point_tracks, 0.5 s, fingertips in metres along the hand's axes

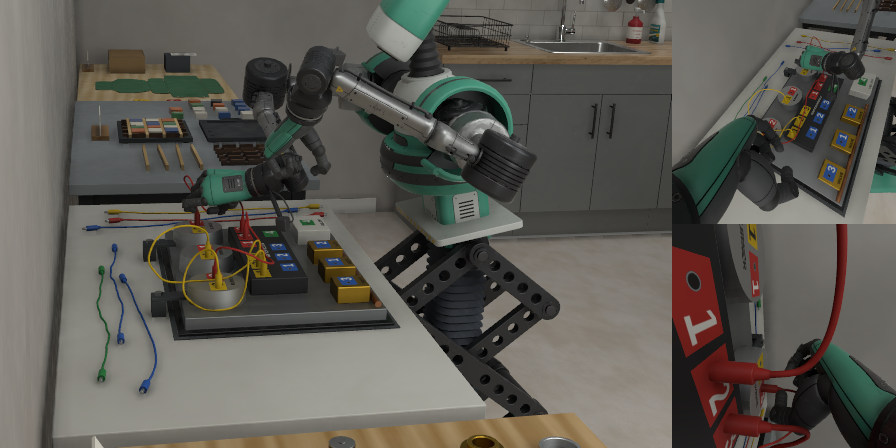R -279 -26 2084, -56 36 75, -82 -7 -57, 12, tips 17 28 106, 18 66 108, 7 44 74, -10 40 66, -21 39 59. L -48 -75 1694, 34 81 48, 87 -8 -49, 12, tips 18 -28 106, 17 -66 108, 7 -43 74, -10 -41 66, -22 -39 60. Base. Camera 680, 4 -96 -29
0: (226.4, 188.0, 1.994)
1: (205.2, 211.0, 2.093)
2: (191.4, 209.7, 2.075)
3 thumb: (0.017, 0.028, 0.106)
4 index: (0.018, 0.066, 0.108)
5 middle: (0.007, 0.044, 0.074)
6 ring: (-0.010, 0.040, 0.066)
7 little: (-0.021, 0.039, 0.059)
10: (279.3, 116.0, 1.637)
11: (314.1, 177.0, 1.686)
12: (297.9, 178.9, 1.702)
13 thumb: (0.018, -0.028, 0.106)
14 index: (0.017, -0.066, 0.108)
15 middle: (0.007, -0.043, 0.074)
16 ring: (-0.010, -0.041, 0.066)
17 little: (-0.022, -0.039, 0.060)
base: (0.000, 0.000, 0.000)

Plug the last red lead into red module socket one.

0: (217.7, 128.5, 1.988)
1: (204.1, 174.7, 2.064)
2: (189.8, 173.4, 2.047)
3 thumb: (0.018, 0.028, 0.106)
4 index: (0.017, 0.066, 0.108)
6 ring: (-0.010, 0.040, 0.065)
10: (279.3, 116.1, 1.637)
11: (314.2, 177.1, 1.686)
12: (297.9, 179.1, 1.702)
14 index: (0.017, -0.066, 0.107)
16 ring: (-0.010, -0.041, 0.065)
17 little: (-0.021, -0.039, 0.060)
